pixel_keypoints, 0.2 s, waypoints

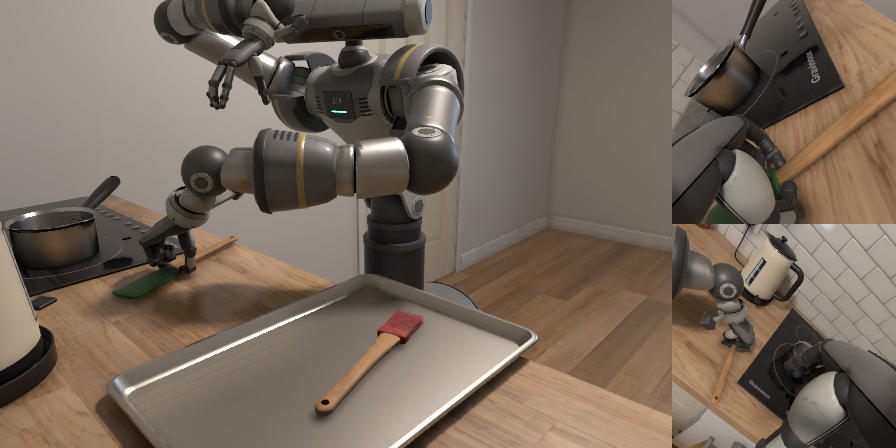R -170 -226 938, 3 96 29, -72 22 -65, 81, tips 13 -10 103, 18 89 104, 3 90 105, -11 90 102, -24 88 86. L -259 81 822, 3 96 29, 91 10 -40, 6, tips 15 -25 90, 15 -51 91, 5 -37 53, -8 -35 48, -18 -35 43. Camera 307, -3 -96 -29

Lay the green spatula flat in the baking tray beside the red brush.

R402213500 L330466500349576498330571503t500508501i499491500m500500503r500501503l500501503
